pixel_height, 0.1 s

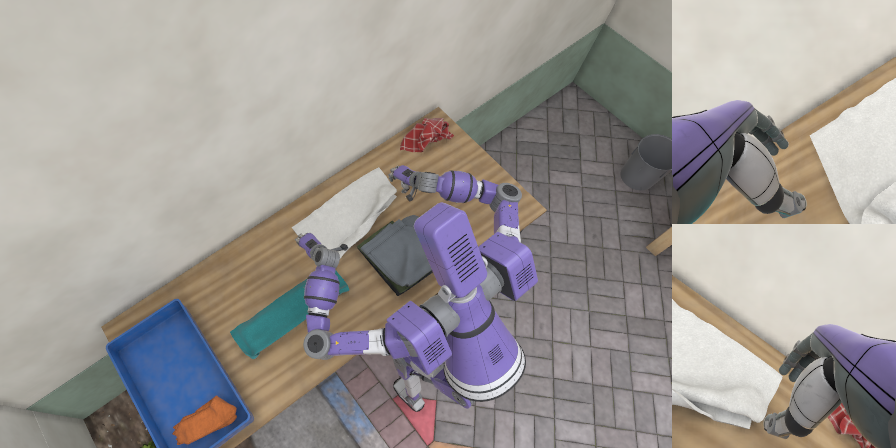R 168 1812 1031, -9 99 11, -61 -15 78, 51, tips 14 14 124, 21 80 125, 4 80 126, -13 80 122. L -178 1810 760, -10 99 12, 61 16 -78, 58, tips 15 -11 125, 21 -83 125, 4 -84 125, -13 -84 122. Base. Camera 1983, -4 90 43, 100 5 0

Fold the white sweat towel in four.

R397184172500500500501t500500500i500500500m500500500r500500500 L311247173500500500501t500501500i500499500m500500500r500500500 B502486500
